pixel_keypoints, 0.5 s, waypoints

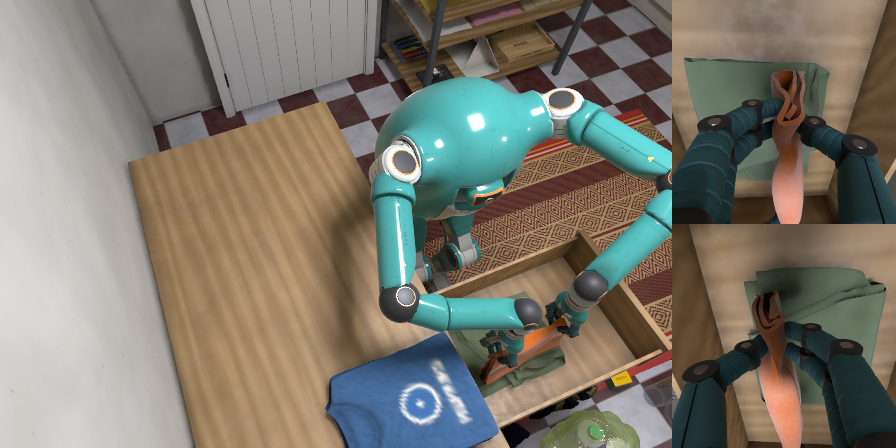R 431 342 1333, -2 58 81, -35 -76 54, 8, tips 0 -19 144, 12 6 147, -12 5 148. L 609 275 1370, 5 55 83, 37 77 -53, 3, tips 0 12 143, 12 -8 145, -12 -9 145. Base. Camera 2103, -2 -50 -86

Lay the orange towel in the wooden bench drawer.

R656643551646672552642662548t500525488i500478488m500477487 L717604550703631551700624547t500479489i500516492m500517492
